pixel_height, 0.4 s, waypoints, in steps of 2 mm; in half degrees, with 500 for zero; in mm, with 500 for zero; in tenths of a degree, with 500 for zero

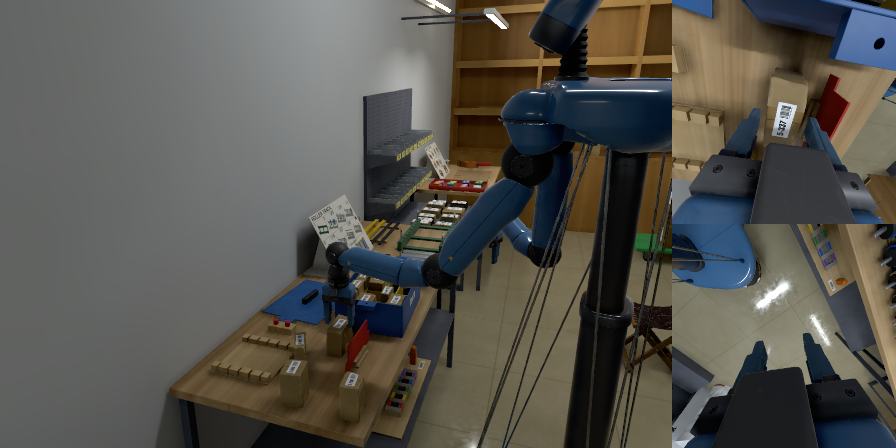R 566 706 1782, 0 100 1, -70 -1 71, 53. L -6 751 1391, 0 100 0, 94 -1 -35, 65. Base. Camera 1700, -1 30 95, 100 2 0

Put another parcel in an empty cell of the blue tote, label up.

L339321472500500500500 B500500500
